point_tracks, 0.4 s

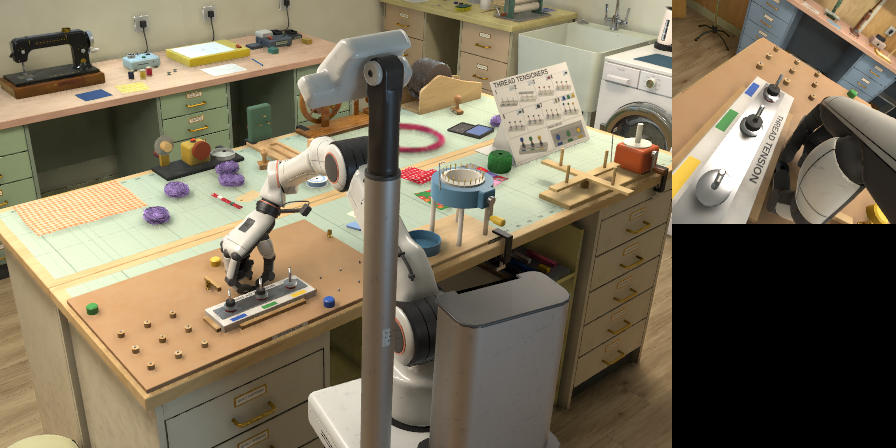R -207 164 1954, 7 93 36, -80 27 -54, 4, tips 24 47 155, 26 83 156, 9 62 101, -14 57 91, -30 56 81. Base. Camera 1042, 0 -89 -45
0: (246.5, 244.6, 1.912)
1: (256.0, 287.6, 1.961)
2: (247.8, 290.6, 1.948)
3: (0.024, 0.047, 0.155)
4: (0.026, 0.083, 0.156)
5: (0.009, 0.062, 0.101)
6: (-0.014, 0.057, 0.091)
7: (-0.030, 0.056, 0.081)
base: (0.000, 0.000, 0.000)

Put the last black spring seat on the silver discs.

0: (246.5, 240.7, 1.906)
1: (255.4, 284.1, 1.955)
2: (248.4, 286.6, 1.944)
3: (0.025, 0.058, 0.151)
4: (0.027, 0.074, 0.152)
5: (0.009, 0.062, 0.094)
6: (-0.014, 0.058, 0.084)
7: (-0.030, 0.058, 0.076)
